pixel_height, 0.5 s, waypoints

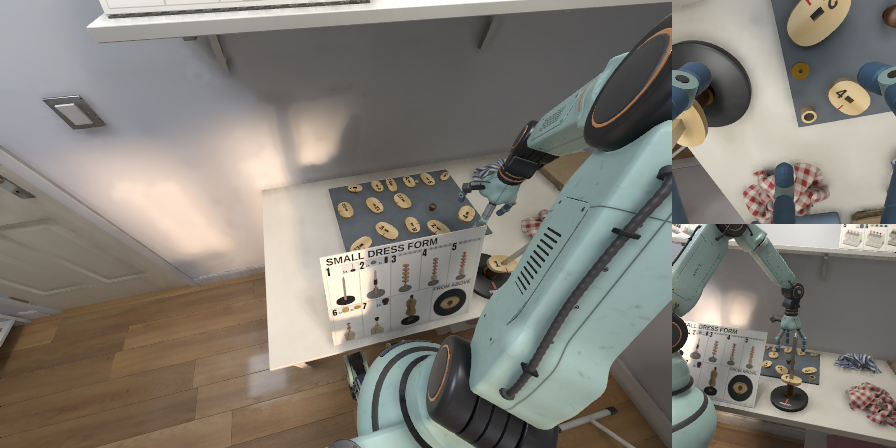R 436 543 416, 3 100 2, 49 -3 87, 113, tips 0 -64 147, 56 33 147, -55 32 147. Base. Camera 725, 0 82 57, 100 0 0

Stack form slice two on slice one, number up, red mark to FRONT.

R439226063493532508501t500500500i500500500m500500500 B500500500
